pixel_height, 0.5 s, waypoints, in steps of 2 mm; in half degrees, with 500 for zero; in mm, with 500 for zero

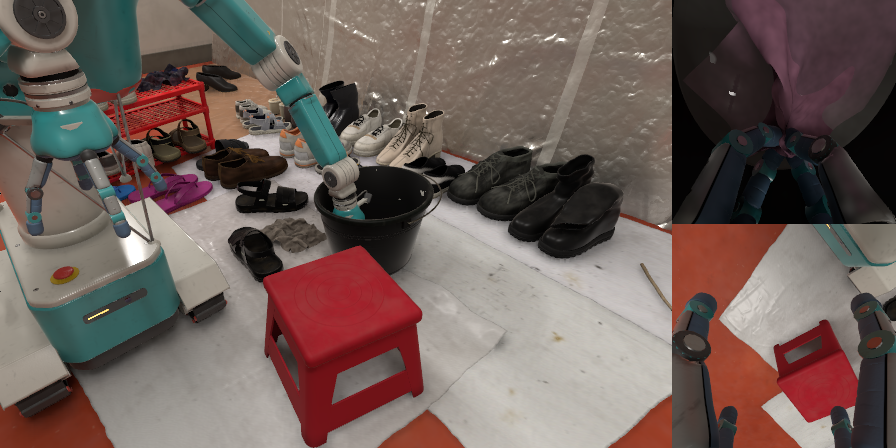R -294 264 440, 0 100 1, 75 0 66, 126, tips 0 -73 123, 72 0 123, 0 72 123, -72 0 123. L 32 679 884, 14 99 -7, 99 -13 7, 1, tips 0 7 125, 10 0 124, 0 -7 123, -9 0 125. Camera 740, -1 56 83, 100 2 0

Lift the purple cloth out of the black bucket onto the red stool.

L351246030500500500499t500483490i482500489m500516490r521500486
